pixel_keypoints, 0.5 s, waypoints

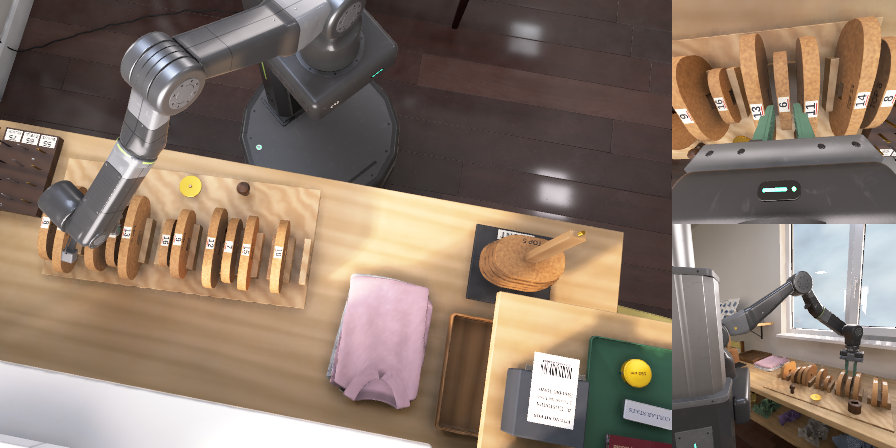R -518 12 1372, 0 21 98, -99 -13 3, 26. Base. Camera 1478, 1 -21 -98

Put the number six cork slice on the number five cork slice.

R260495532 B500500500
